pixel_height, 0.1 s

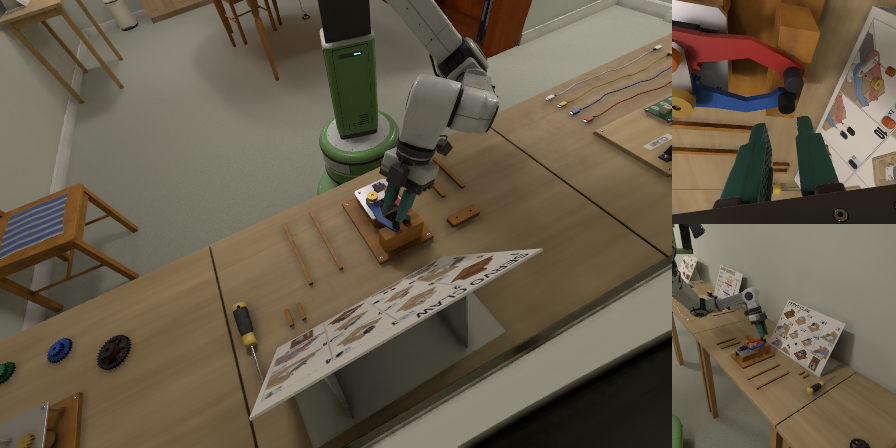R 46 515 386, -28 92 -27, 71 1 -70, 24. Base. Camera 648, -13 81 57, 99 15 0

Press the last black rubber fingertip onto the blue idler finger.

R390190179500500500540 B500500500
